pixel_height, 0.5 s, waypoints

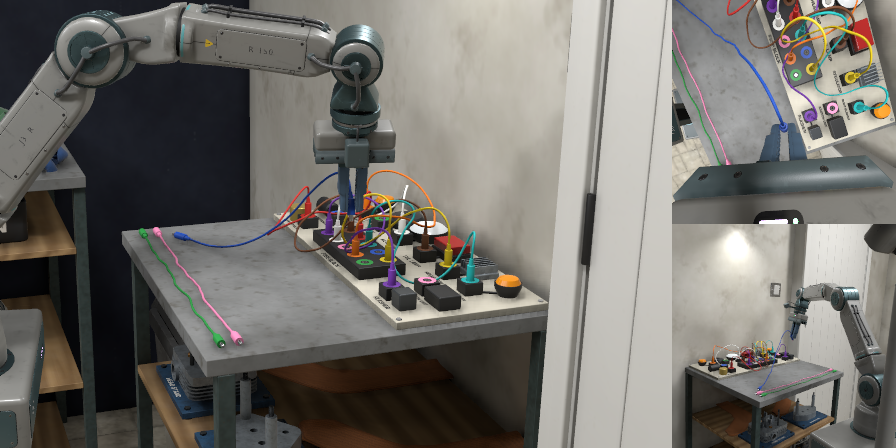R 31 445 1553, -1 97 23, 99 -1 11, 11. Base. Camera 606, 1 29 96, 100 -2 0

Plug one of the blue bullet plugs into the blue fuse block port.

R367203120545557496489 B500500500
